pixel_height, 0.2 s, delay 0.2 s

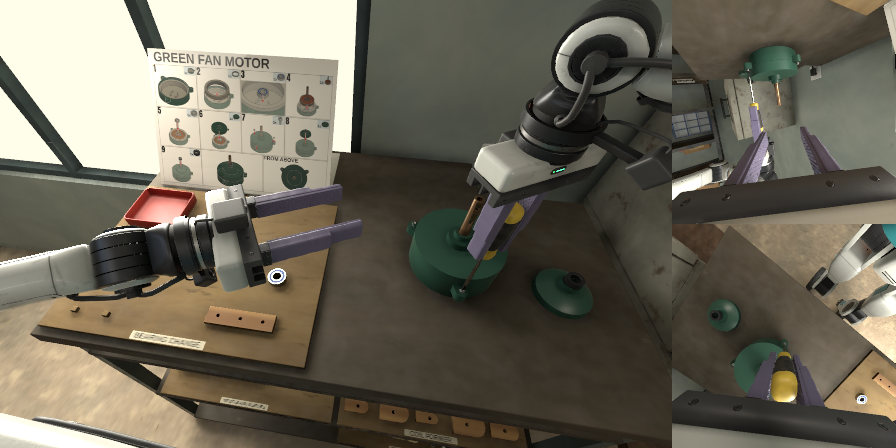R 216 356 274, 1 100 0, -94 1 -35, 29. L 8 310 295, 93 6 35, -35 0 94, 60. Base. Head 12 49. Camera 534, 0 75 66, 100 0 0

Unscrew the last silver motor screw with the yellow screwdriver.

R489242180500598500471 L341209224 B500500500
